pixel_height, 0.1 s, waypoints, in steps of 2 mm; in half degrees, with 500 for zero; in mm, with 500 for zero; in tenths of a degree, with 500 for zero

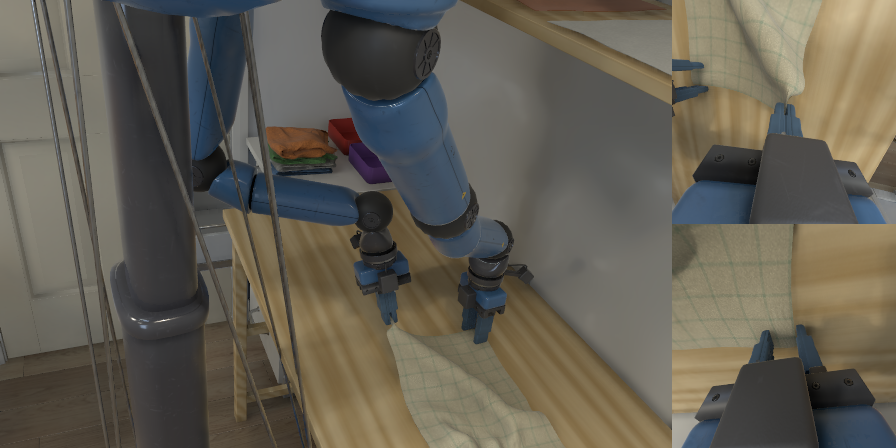R 351 872 1031, 3 100 -1, -39 2 92, 35. L 162 805 983, 24 96 -11, -94 20 -27, 3. Base. Camera 1665, 4 52 85, 100 -7 0

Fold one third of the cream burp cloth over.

R474332395500500500491 L388315430500500500503 B500500500
